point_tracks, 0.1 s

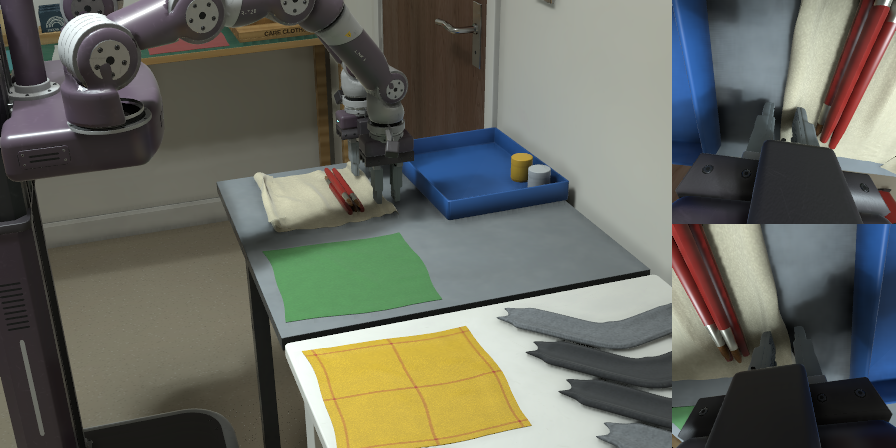R 98 -57 1822, 3 88 46, 96 -15 22, 25. L 57 -116 1946, 6 91 40, -97 15 -21, 24. Base. Camera 766, -5 -90 -43
0: (385.2, 135.6, 1.766)
1: (374.3, 194.9, 1.817)
2: (396.7, 191.6, 1.827)
10: (359.6, 110.6, 1.898)
11: (352.2, 168.1, 1.941)
12: (372.9, 165.1, 1.950)
base: (0.000, 0.000, 0.000)

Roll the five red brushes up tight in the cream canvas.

0: (385.1, 138.9, 1.769)
1: (374.5, 198.0, 1.820)
2: (396.9, 194.6, 1.830)
10: (359.6, 114.0, 1.901)
11: (352.4, 171.4, 1.944)
12: (373.0, 168.3, 1.953)
